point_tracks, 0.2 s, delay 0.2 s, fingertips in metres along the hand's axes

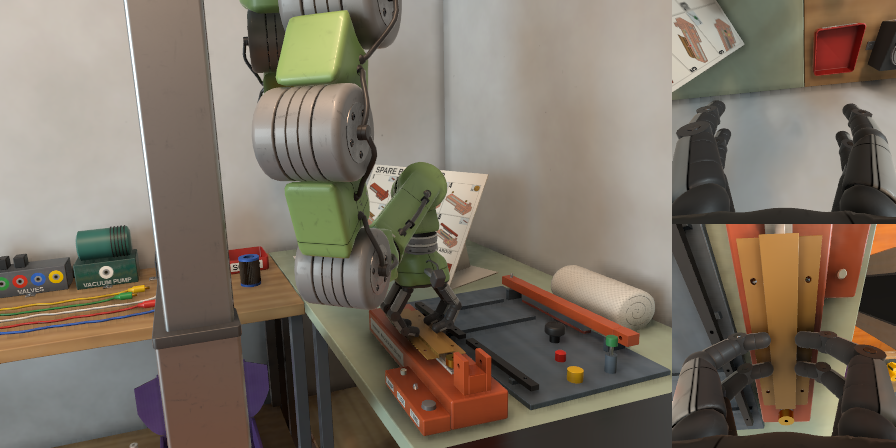R 150 189 998, 5 97 22, -97 10 -23, 23, tips 18 -20 130, 18 19 130, -18 19 130, -18 -20 130. L -139 -211 1637, 3 89 46, -99 10 -13, 126, tips 18 74 147, 18 -74 147, -18 -74 147, -18 74 147. Base. Camera 472, -6 -97 -22
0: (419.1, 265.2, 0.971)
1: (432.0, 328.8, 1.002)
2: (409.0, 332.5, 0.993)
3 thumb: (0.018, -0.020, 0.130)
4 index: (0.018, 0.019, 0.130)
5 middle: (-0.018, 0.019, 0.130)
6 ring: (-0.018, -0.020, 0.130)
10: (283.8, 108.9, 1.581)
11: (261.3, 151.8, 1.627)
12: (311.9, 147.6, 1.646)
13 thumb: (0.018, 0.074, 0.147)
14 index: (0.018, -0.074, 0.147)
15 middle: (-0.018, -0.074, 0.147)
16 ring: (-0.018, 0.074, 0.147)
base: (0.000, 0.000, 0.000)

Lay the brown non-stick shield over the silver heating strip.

0: (419.1, 270.8, 0.974)
1: (428.2, 334.7, 1.003)
2: (413.1, 337.1, 0.997)
3 thumb: (0.018, -0.016, 0.127)
4 index: (0.018, 0.011, 0.126)
5 middle: (-0.018, 0.011, 0.126)
6 ring: (-0.018, -0.010, 0.126)
10: (283.8, 109.0, 1.582)
11: (261.4, 151.9, 1.628)
12: (312.0, 147.7, 1.646)
